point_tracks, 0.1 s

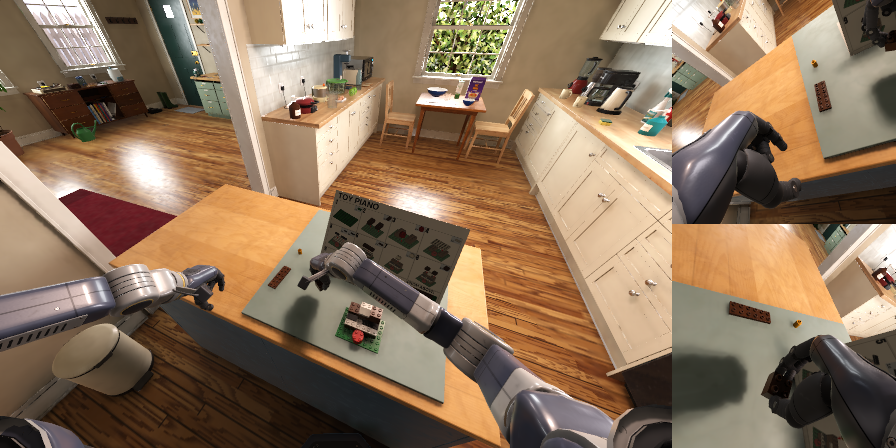R -46 184 712, 0 75 66, -53 -56 64, 25, tips 15 27 124, 23 67 125, 7 67 125, -10 41 57, -22 41 52. L -324 195 602, -1 75 66, -12 65 -75, 25, tips 14 -19 124, 15 -75 125, 6 -43 74, -10 -41 66, -21 -40 59. Base. Camera 1555, 0 -75 -66
0: (318.7, 256.2, 0.633)
1: (324.1, 286.2, 0.697)
2: (317.1, 276.0, 0.726)
3: (0.015, 0.027, 0.124)
4: (0.023, 0.067, 0.125)
5: (0.007, 0.067, 0.125)
6: (-0.010, 0.041, 0.057)
7: (-0.022, 0.041, 0.052)
10: (196.7, 267.7, 0.523)
11: (210.0, 303.1, 0.585)
12: (218.8, 288.2, 0.619)
13: (0.014, -0.019, 0.124)
14: (0.015, -0.075, 0.125)
15: (0.006, -0.043, 0.074)
16: (-0.010, -0.041, 0.066)
17: (-0.021, -0.040, 0.059)
base: (0.000, 0.000, 0.000)

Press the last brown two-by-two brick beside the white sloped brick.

0: (323.7, 257.8, 0.621)
1: (326.8, 286.7, 0.690)
2: (323.1, 279.2, 0.710)
3: (0.020, 0.067, 0.105)
4: (0.020, 0.044, 0.117)
5: (0.005, 0.049, 0.116)
6: (-0.010, 0.042, 0.056)
7: (-0.021, 0.041, 0.052)
10: (196.6, 267.8, 0.523)
11: (210.0, 303.2, 0.585)
12: (218.8, 288.2, 0.619)
14: (0.015, -0.073, 0.125)
15: (0.006, -0.044, 0.073)
16: (-0.010, -0.041, 0.065)
